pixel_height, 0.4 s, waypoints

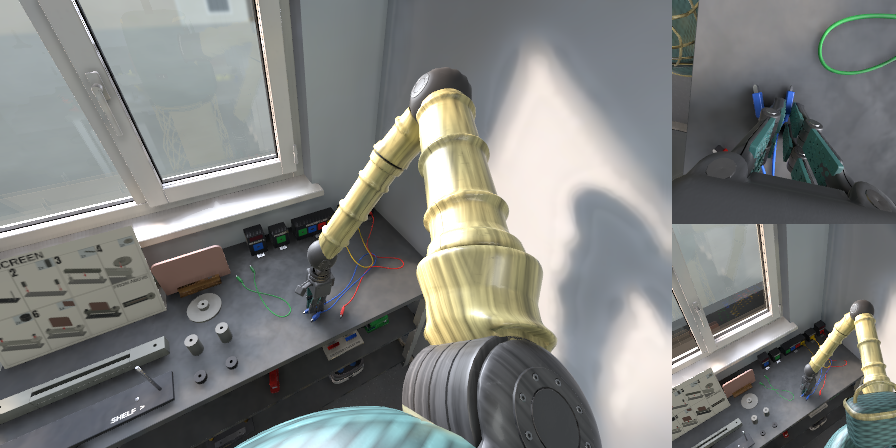R -70 824 536, -13 99 -7, -44 0 90, 10. Camera 845, 0 66 75, 100 0 0

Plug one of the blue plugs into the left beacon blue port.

R314304021500501500490
